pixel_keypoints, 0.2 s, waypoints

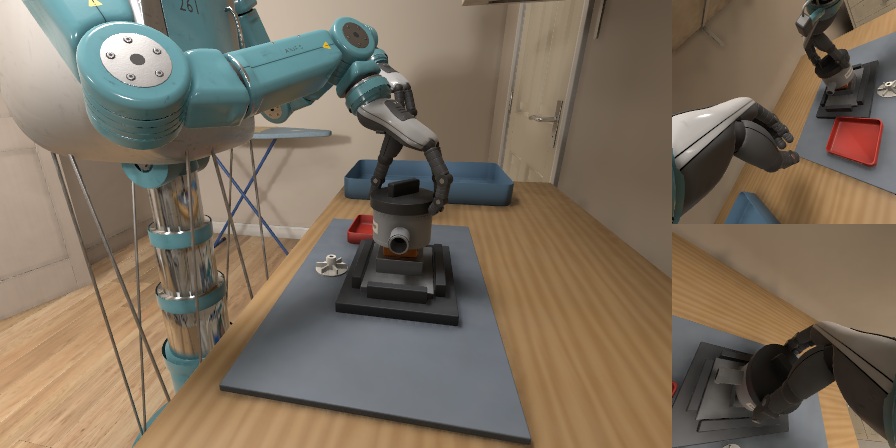R 103 -40 533, 1 93 36, 76 22 -61, 89, tips 16 -10 124, 21 94 127, 4 95 126. L 119 -198 766, 9 96 26, -62 -15 77, 15, tips 15 -32 125, 21 -61 125, 4 -61 125. Base. Camera 298, -2 -94 -35

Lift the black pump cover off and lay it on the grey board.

R575329501538458440603456564t501555499i499467498m500487499 L552267499551359497561358503t500500500i500500500m500500500 B499500500
